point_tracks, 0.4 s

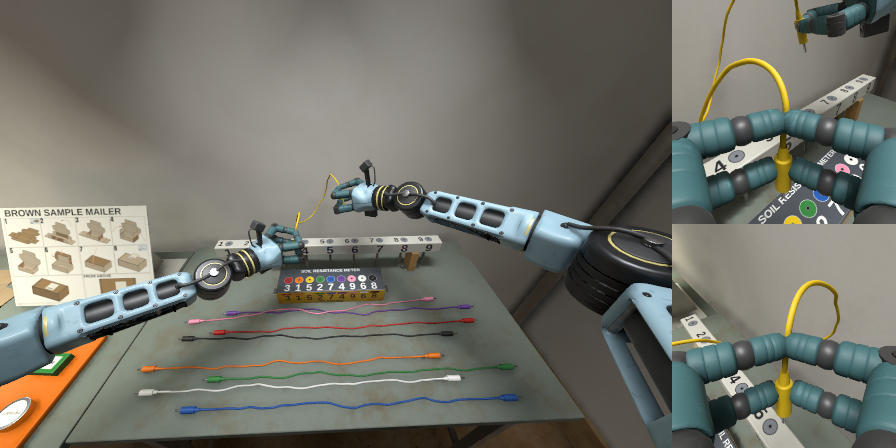R 1 -84 628, -75 -16 64, 63 -47 62, 0, tips 19 -4 108, 19 7 108, -19 11 107, -19 -11 107. L -94 32 584, 67 -35 66, 74 40 -54, 0, tips 19 6 108, 19 -6 108, -19 -11 107, -19 10 107. Base. Camera 1394, 0 -81 -59
0: (372.0, 196.3, 0.551)
1: (333.0, 194.3, 0.621)
2: (337.5, 191.5, 0.634)
3: (0.019, -0.004, 0.108)
4: (0.019, 0.007, 0.108)
5: (-0.019, 0.011, 0.107)
6: (-0.019, -0.011, 0.107)
10: (257.8, 255.7, 0.505)
11: (301.4, 236.7, 0.579)
12: (296.4, 233.4, 0.590)
13: (0.019, 0.006, 0.108)
14: (0.019, -0.006, 0.108)
15: (-0.019, -0.011, 0.107)
16: (-0.019, 0.010, 0.107)
base: (0.000, 0.000, 0.000)

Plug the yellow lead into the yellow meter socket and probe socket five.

0: (356.0, 235.6, 0.598)
1: (324.8, 219.7, 0.670)
2: (330.0, 217.1, 0.681)
3: (0.019, 0.003, 0.102)
4: (0.019, -0.006, 0.097)
5: (-0.019, -0.001, 0.099)
6: (-0.019, 0.001, 0.099)
10: (282.1, 291.0, 0.547)
11: (311.4, 260.7, 0.630)
12: (305.3, 258.4, 0.638)
13: (0.019, -0.002, 0.102)
14: (0.019, 0.006, 0.098)
15: (-0.019, -0.002, 0.100)
16: (-0.019, 0.001, 0.100)
